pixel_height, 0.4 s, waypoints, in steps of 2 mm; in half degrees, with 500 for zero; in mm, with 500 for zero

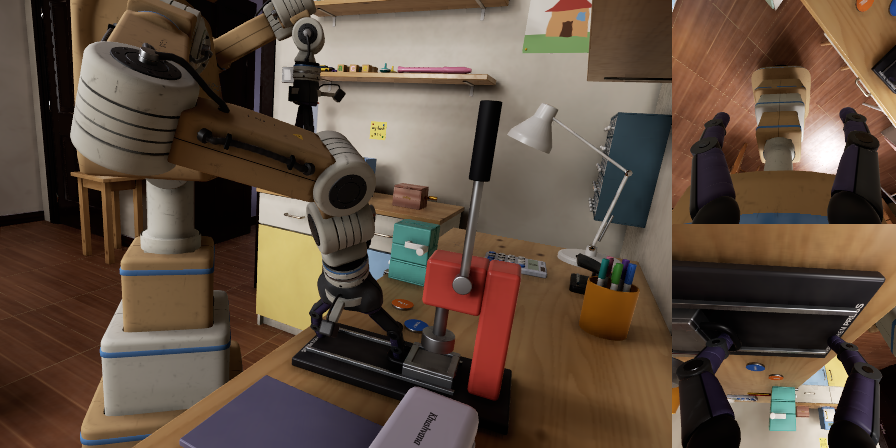R 56 326 592, 18 89 42, -92 0 40, 111, tips 0 -67 145, 0 60 147. L -70 70 960, 0 100 0, 26 0 -96, 126, tips 0 75 146, 0 -74 147. Camera 1116, 2 24 97, 100 -7 0

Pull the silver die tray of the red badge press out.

R324330395500500500484t500510502i500501500 L301149523500500500500
